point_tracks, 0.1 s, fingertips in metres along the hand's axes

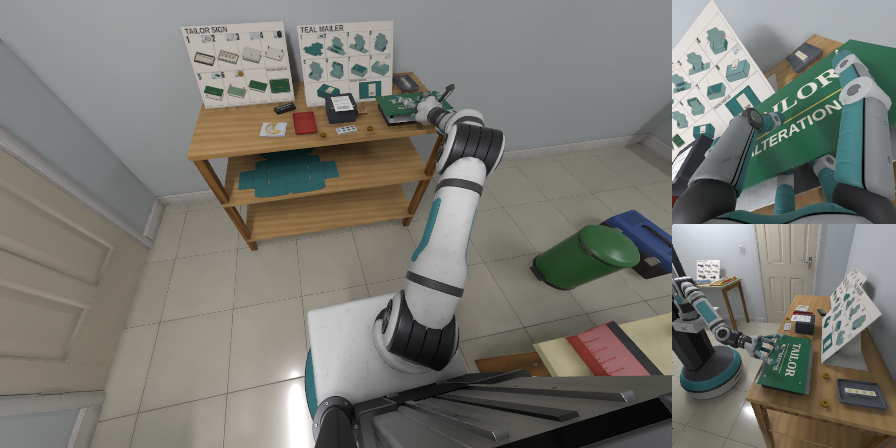R 345 -512 954, -17 -67 72, 4 73 68, 27, tips 0 -12 147, 86 -28 146, 14 22 155, -13 22 156, -85 -28 147. Base. Head -11 55. Camera 1364, 0 -57 -82
0: (429.6, 111.6, 0.867)
1: (417.2, 96.7, 0.938)
2: (414.9, 108.8, 0.970)
3 thumb: (0.000, -0.012, 0.147)
4 index: (0.086, -0.028, 0.146)
5 middle: (0.014, 0.022, 0.155)
6 ring: (-0.013, 0.022, 0.156)
7 little: (-0.085, -0.028, 0.147)
base: (0.000, 0.000, 0.000)
head: (-0.200, 0.964)

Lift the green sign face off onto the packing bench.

0: (429.4, 110.3, 0.868)
1: (417.0, 95.9, 0.940)
2: (414.7, 107.7, 0.971)
5 middle: (0.015, 0.021, 0.155)
6 ring: (-0.012, 0.022, 0.155)
7 little: (-0.086, -0.027, 0.147)
